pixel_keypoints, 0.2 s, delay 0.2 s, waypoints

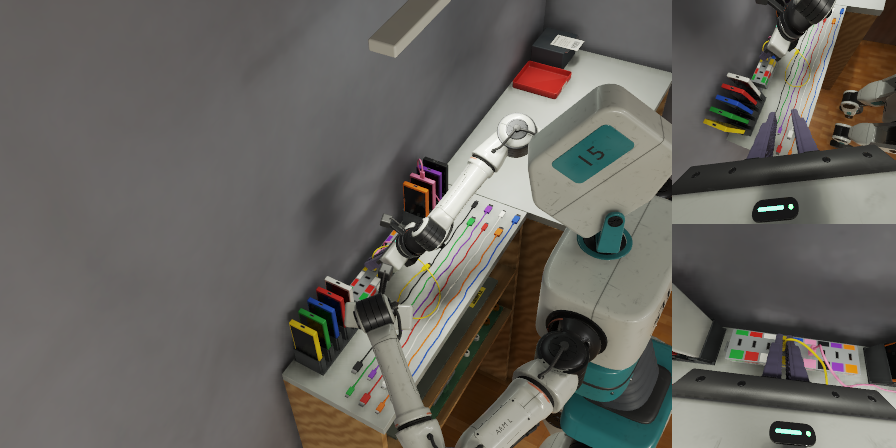R 92 99 1930, -45 29 84, 55 -65 52, 7. L 101 201 1611, 13 16 98, 99 4 -13, 28. Base. Camera 1544, -11 -68 -72

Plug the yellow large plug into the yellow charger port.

R561545506535567506539559504 L542638500558641500535639501 B500500500
